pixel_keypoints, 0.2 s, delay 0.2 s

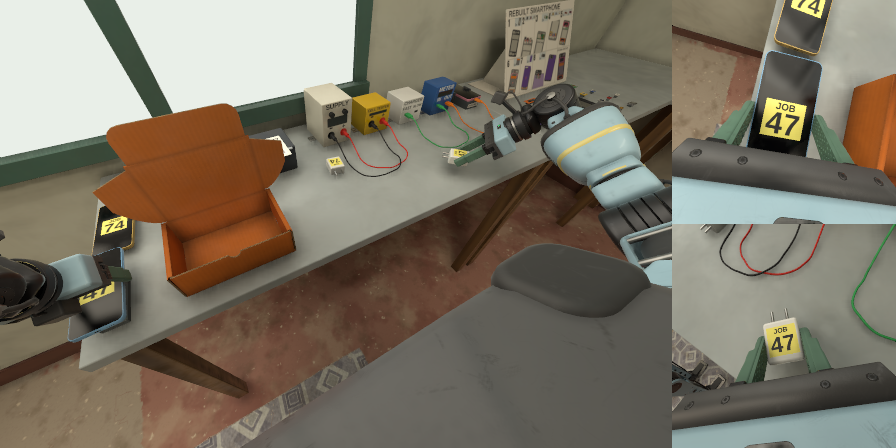R 341 -185 676, -63 30 71, 34 -71 61, 41. L -411 108 422, -26 22 94, 86 -39 33, 74. Base. Camera 447, 0 -64 -77

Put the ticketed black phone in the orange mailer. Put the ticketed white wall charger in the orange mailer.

R668356473617403477618388470 L181593450284573460224603476 B500500500
